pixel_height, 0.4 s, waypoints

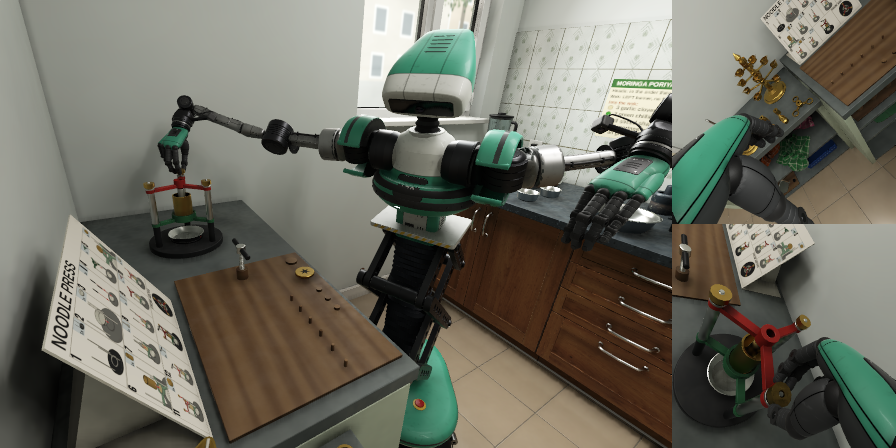R -514 304 1121, 0 100 -1, -15 -1 -99, 21, tips 15 28 124, 24 64 125, 7 64 124, -10 40 61, -21 40 55. L 446 217 519, 0 100 -1, 90 1 43, 96, tips 15 12 123, 21 -106 124, 4 -106 125, -13 -107 122, -28 -104 102. Base. Camera 539, 2 39 92, 100 -5 0

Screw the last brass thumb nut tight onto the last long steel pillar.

R179168236501530500485t502514496i499493498m499494498r500500497l500501497 L592233322500499500500 B500500500
